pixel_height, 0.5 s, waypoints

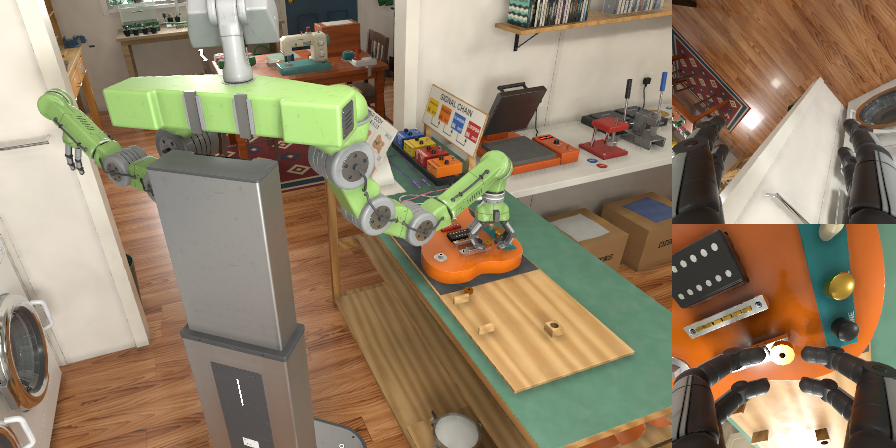R 418 885 1270, 0 99 -14, 100 0 -1, 34, tips 19 -25 131, 18 25 131, -18 24 131, -18 -23 130. L -858 661 1596, -6 84 54, -47 45 -76, 126, tips 18 74 147, 18 -74 147, -18 -74 147, -18 74 147. Base. Camera 966, -3 52 85, 100 5 0

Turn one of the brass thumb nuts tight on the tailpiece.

R491244086500445500499t500500500i500499500m500500500r500500500 L090152305 B500500500
